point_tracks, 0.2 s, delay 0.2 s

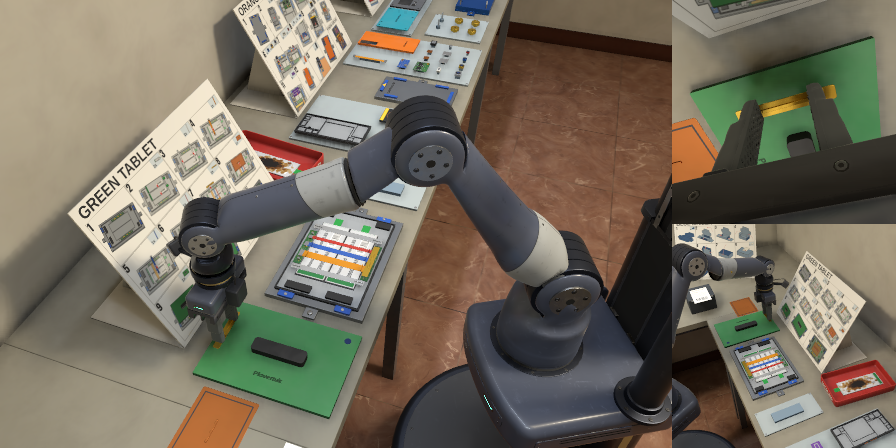R -188 169 1069, 1 74 68, 34 -64 69, 39. Camera 1673, 0 -73 -68
0: (214.0, 274.9, 0.987)
1: (215.5, 336.5, 1.048)
2: (231.7, 310.5, 1.089)

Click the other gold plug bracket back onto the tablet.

0: (238.6, 238.2, 1.016)
1: (243.5, 292.3, 1.090)
2: (248.9, 283.7, 1.104)
